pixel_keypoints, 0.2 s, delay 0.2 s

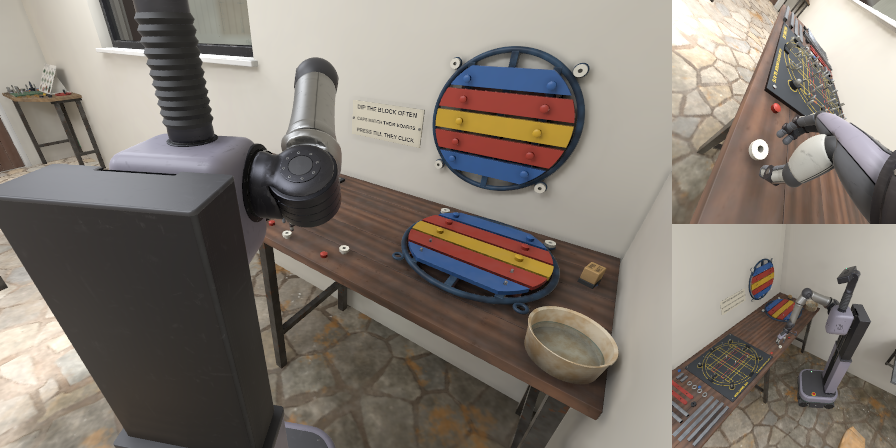R -151 -2 1054, 1 86 51, -44 -45 78, 42, tips 12 12 105, 20 67 105, 5 67 105, -8 34 55. Base. Camera 594, 0 -86 -51

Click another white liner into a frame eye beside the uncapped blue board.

R447451507454509504446494509t500500500m500500500r500500500 B500500500
